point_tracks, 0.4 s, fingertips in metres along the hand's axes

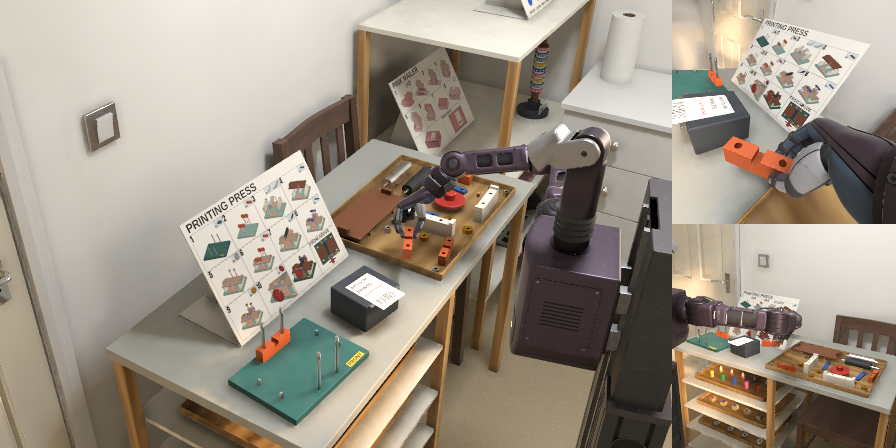R 177 23 1869, -7 99 14, -99 -9 13, 15, tips 13 24 104, 20 52 106, 5 52 105, -8 35 48, -18 35 43. Base. Camera 1153, 0 -84 -55
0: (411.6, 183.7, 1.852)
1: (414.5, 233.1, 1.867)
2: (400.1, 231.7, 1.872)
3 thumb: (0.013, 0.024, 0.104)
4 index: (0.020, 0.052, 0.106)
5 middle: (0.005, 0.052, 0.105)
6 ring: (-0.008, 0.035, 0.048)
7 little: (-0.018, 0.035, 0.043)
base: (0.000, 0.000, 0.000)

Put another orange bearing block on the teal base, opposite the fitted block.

0: (398.8, 199.7, 1.761)
1: (395.9, 251.3, 1.774)
2: (387.3, 249.9, 1.779)
3 thumb: (0.015, 0.042, 0.098)
4 index: (0.018, 0.042, 0.102)
5 middle: (0.005, 0.046, 0.102)
6 ring: (-0.008, 0.036, 0.047)
7 little: (-0.018, 0.035, 0.042)
